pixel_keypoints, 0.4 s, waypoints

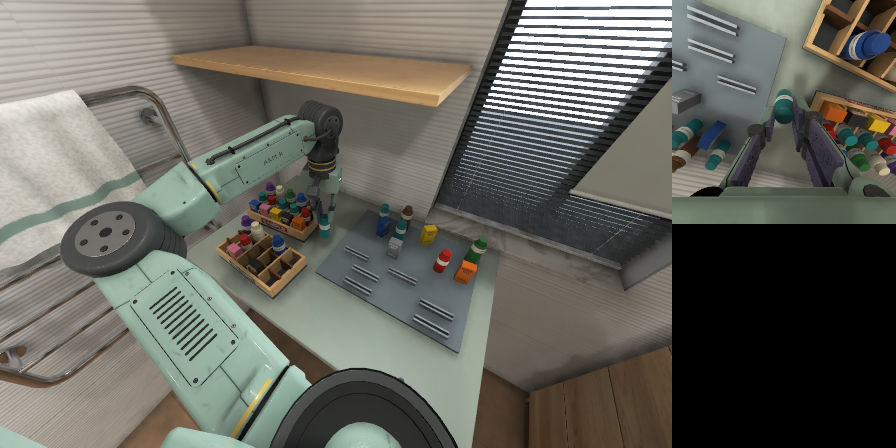R -32 -25 614, 0 72 70, -97 -17 17, 22. Base. Camera 547, 0 -72 -69

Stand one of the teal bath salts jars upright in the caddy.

R420419315437491334427483347 B500500500
